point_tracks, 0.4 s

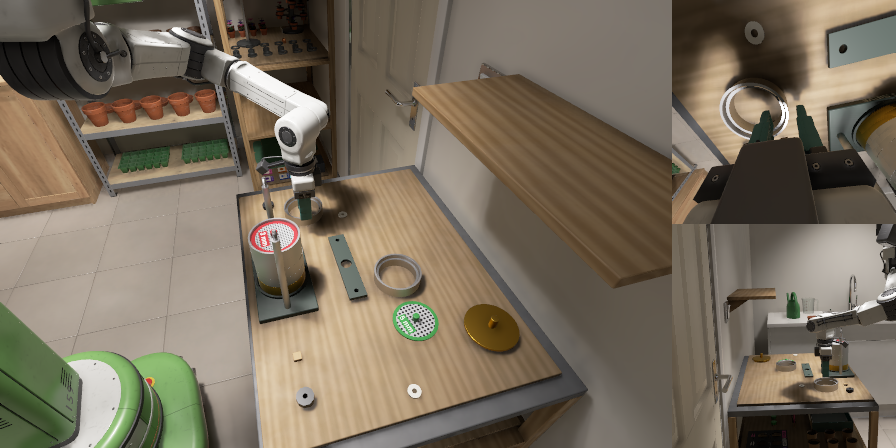R -80 -37 921, 2 74 67, 20 66 -73, 35. Base. Camera 658, -2 -74 -67
0: (299.8, 169.3, 0.841)
1: (302.2, 202.1, 0.941)
2: (305.2, 215.6, 0.901)
base: (0.000, 0.000, 0.000)

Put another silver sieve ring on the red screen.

0: (300.3, 173.0, 0.847)
1: (302.6, 205.1, 0.948)
2: (305.6, 218.7, 0.908)
base: (0.000, 0.000, -0.001)
